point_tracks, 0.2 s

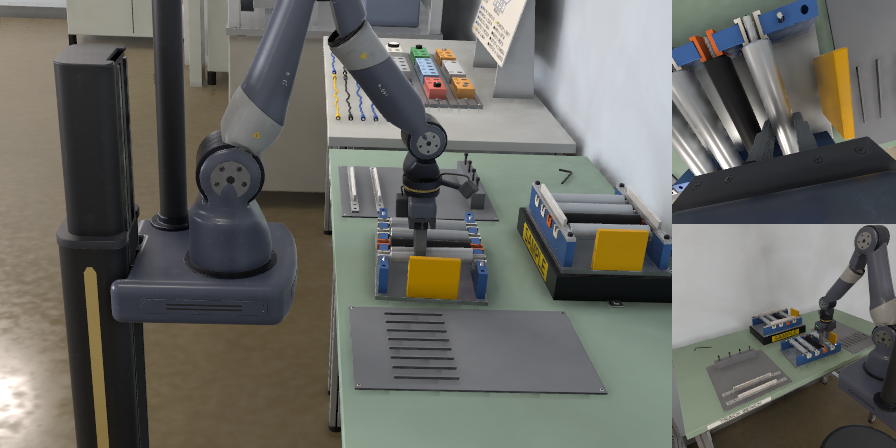R 151 54 1644, 0 92 40, -4 40 -92, 29. Base. Camera 756, 4 -92 -40
0: (420.7, 191.5, 1.596)
1: (417.7, 247.2, 1.666)
2: (418.9, 258.8, 1.621)
base: (0.000, 0.000, 0.000)

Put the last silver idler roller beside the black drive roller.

0: (423.0, 195.2, 1.599)
1: (418.2, 254.2, 1.656)
2: (418.7, 258.9, 1.637)
